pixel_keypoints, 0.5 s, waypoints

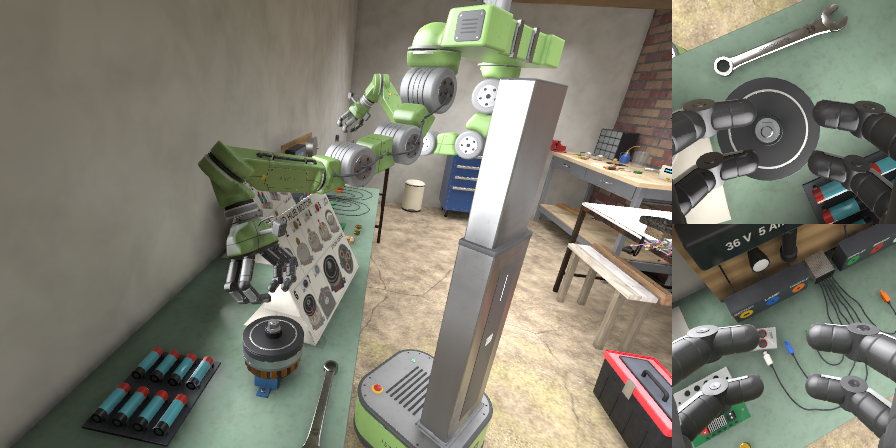R 40 -425 1563, -56 56 61, 58 -26 77, 27, tips 18 -21 131, 18 21 130, -18 21 131, -18 -22 131. L -121 137 646, 30 95 10, -56 26 -79, 32, tips 19 24 131, 18 -24 131, -18 -24 131, -18 24 131. Base. Camera 564, 8 -93 -36

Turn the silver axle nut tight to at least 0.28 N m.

R524328500505358500511358500i500500500m500500499r500500500 L414524439435619492436595503t500499500i500500500m500499500r500499500 B500500500
